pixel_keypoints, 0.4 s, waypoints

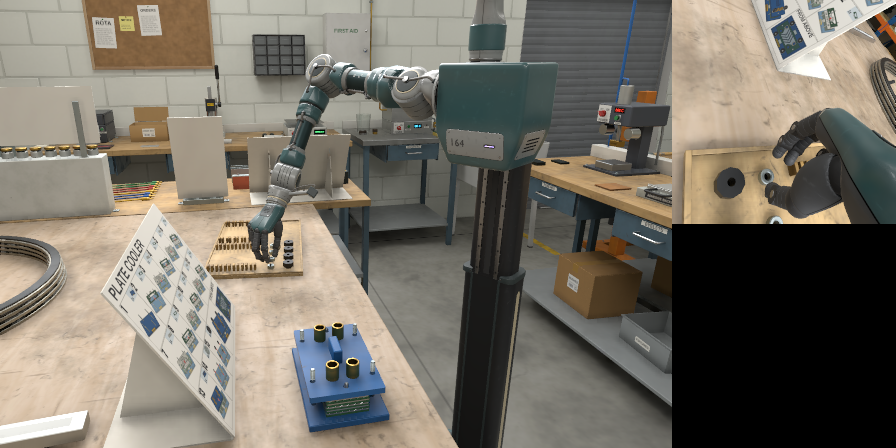R -180 85 1301, 0 95 30, -51 26 -82, 27, tips 15 26 125, 24 67 126, 6 68 125, -10 40 66, -22 39 59. Base. Camera 545, 0 -95 -32

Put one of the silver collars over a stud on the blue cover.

R432494508t500500500r500500500l500500499 B500500500
